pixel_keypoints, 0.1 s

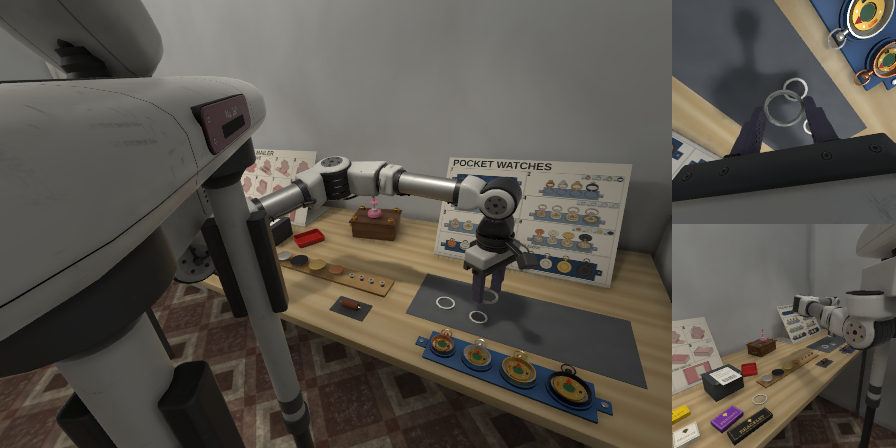R 334 150 682, 11 89 45, -87 30 -38, 48. Base. Camera 548, -11 -89 -45

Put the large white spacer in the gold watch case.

R672560393674624401653643402 B500500500
